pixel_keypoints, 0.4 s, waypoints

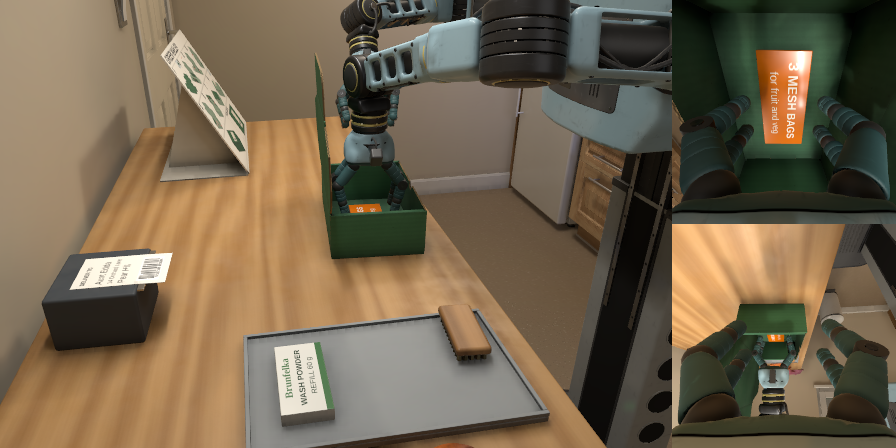R 66 -215 1124, 6 99 -15, 100 -5 7, 78, tips 19 -47 131, 19 47 132, -19 47 132, -19 -47 131. L 56 -35 968, 2 90 44, -100 5 -6, 69, tips 19 42 131, 19 -43 131, -19 -44 131, -19 43 131. Base. Camera 1322, -2 -90 -44

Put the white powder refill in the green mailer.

R527257500507342500557339500t500500500i500500500m500500500r500500500 L534319448505428451561424452t500499500i500500500m500500500r500500500 B500500500
